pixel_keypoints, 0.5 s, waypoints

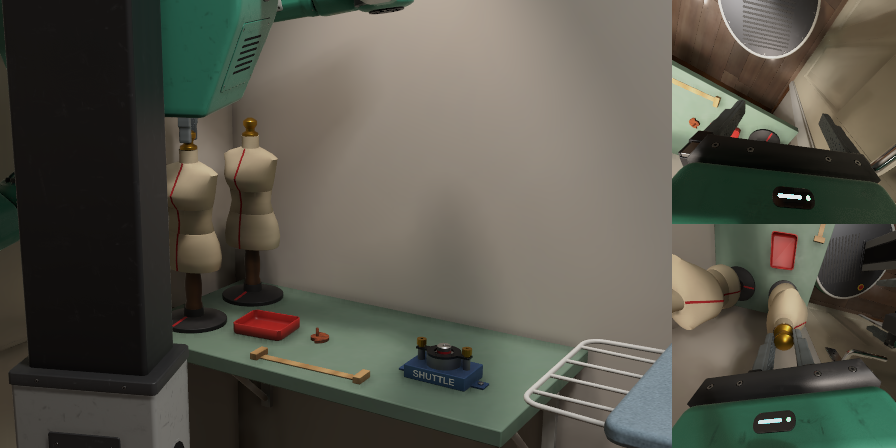R -266 -161 1820, 0 97 24, -15 24 -96, 26. L -341 51 1632, -1 97 25, -99 -5 16, 110. Base. Camera 659, 1 -97 -25

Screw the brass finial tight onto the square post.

R350271501363370492342372509 L286437500 B500500500
